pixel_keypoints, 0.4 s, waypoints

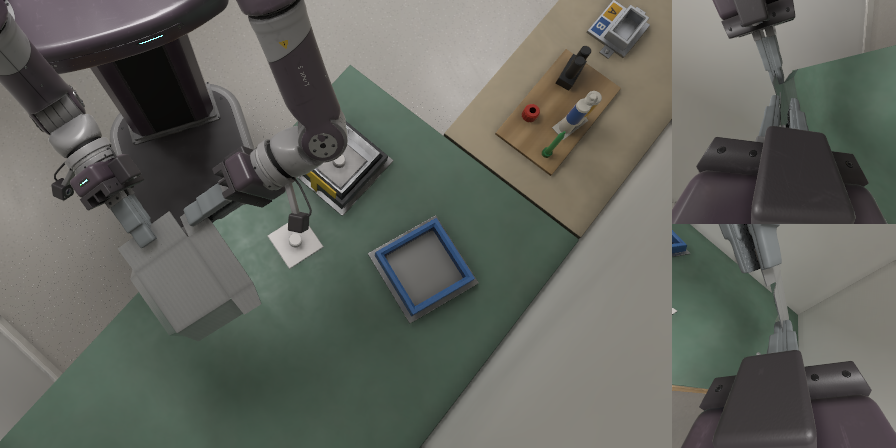R -279 18 1025, 56 83 9, -25 27 -93, 0. L -197 -13 1005, -80 49 34, 45 11 89, 15. Base. Camera 1314, 2 -26 -96

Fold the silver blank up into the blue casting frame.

R263415500314513498309518502 L434428510378502500364482518 B500500500
